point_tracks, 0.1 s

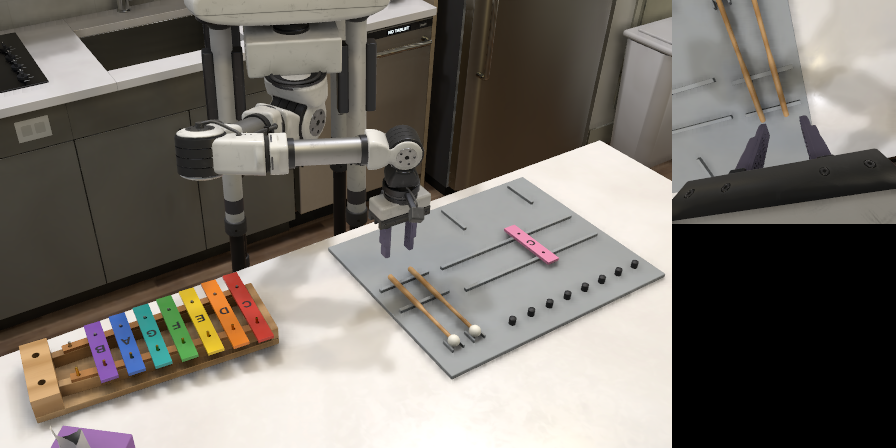R 120 44 1516, 0 81 58, -88 28 -40, 43. Base. Camera 1041, 0 -81 -59
0: (399.4, 194.6, 1.446)
1: (409.7, 240.9, 1.529)
2: (382.6, 250.3, 1.504)
base: (0.000, 0.000, 0.000)

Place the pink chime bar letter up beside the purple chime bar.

0: (426.8, 188.2, 1.464)
1: (435.7, 234.2, 1.546)
2: (409.4, 243.5, 1.522)
